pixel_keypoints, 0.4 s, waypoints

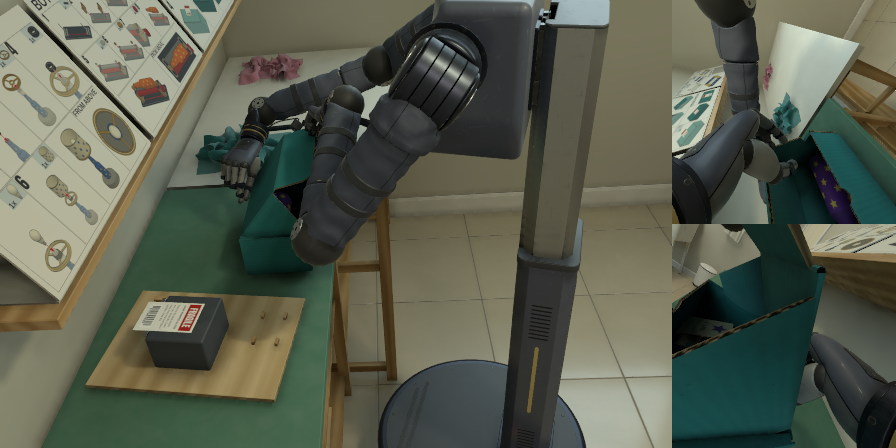R -215 -65 1500, -7 98 21, -35 17 -92, 7, tips 9 31 124, 15 64 126, 6 44 74, -10 41 66, -21 39 59. L -47 -168 1450, -45 66 60, -8 64 -76, 17, tips 15 -24 124, 15 -69 126, 5 -44 75, -10 -41 63, -22 -39 60. Base. Camera 881, -9 -81 -58

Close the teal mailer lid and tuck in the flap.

R410382501412457503404460499t510496501i500500500m500500500r500500500l500500500 L499372530463425523465414519t500500500i501501500m501501499r499501505l500500500 B500500500
